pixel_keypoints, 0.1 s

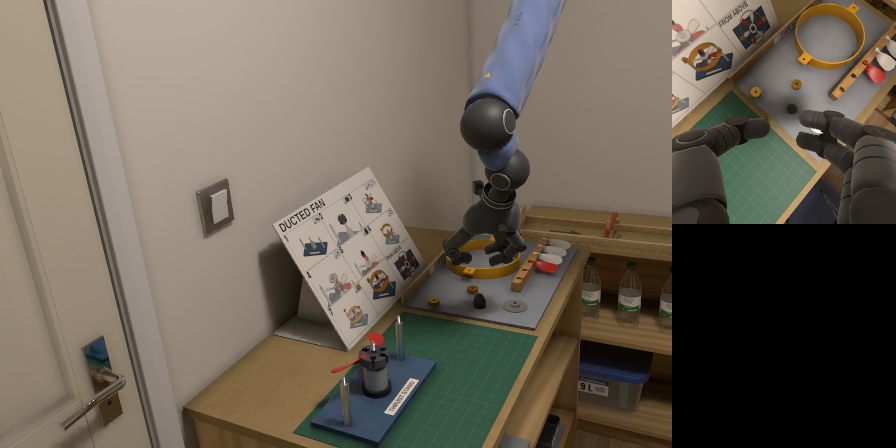R 295 73 1326, -2 64 77, 98 -13 13, 32, tips 0 -28 158, 15 26 160, -15 26 160. Base. Camera 705, -10 -93 -35

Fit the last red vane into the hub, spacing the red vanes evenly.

R673490528648543530670530535t500500500i500500500m500501500 B500500500
